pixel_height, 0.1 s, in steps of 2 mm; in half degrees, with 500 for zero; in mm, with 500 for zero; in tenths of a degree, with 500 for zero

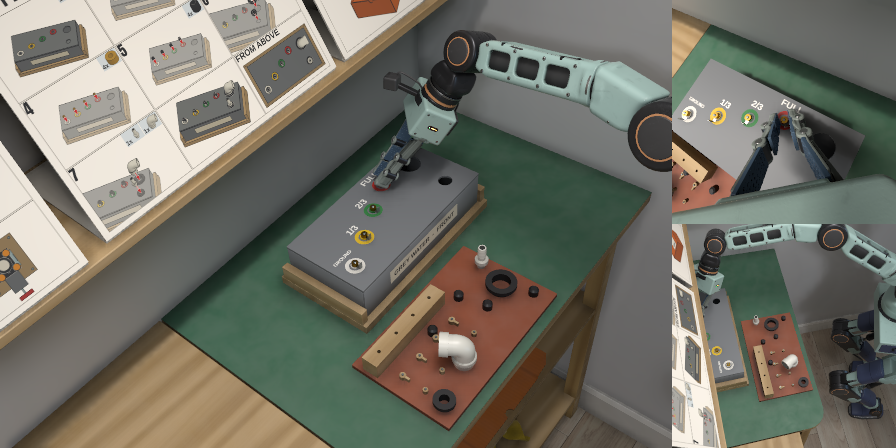R -3 949 1045, -53 85 -2, -5 0 100, 17. Base. Camera 1871, -7 71 70, 100 10 0

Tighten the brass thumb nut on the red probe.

R380172460500500500500 B500500500
